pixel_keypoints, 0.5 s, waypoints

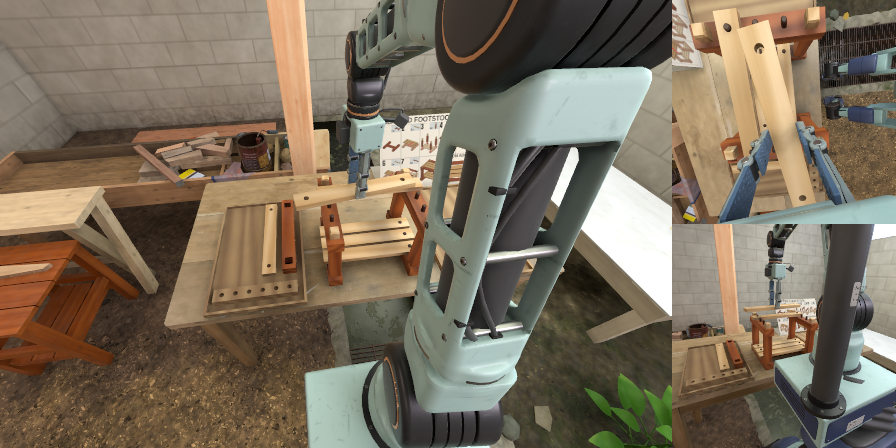R 52 -100 635, 0 66 75, 29 72 -63, 43. Base. Camera 1458, 0 -66 -75

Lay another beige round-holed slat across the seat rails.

R552401534541450525547470534
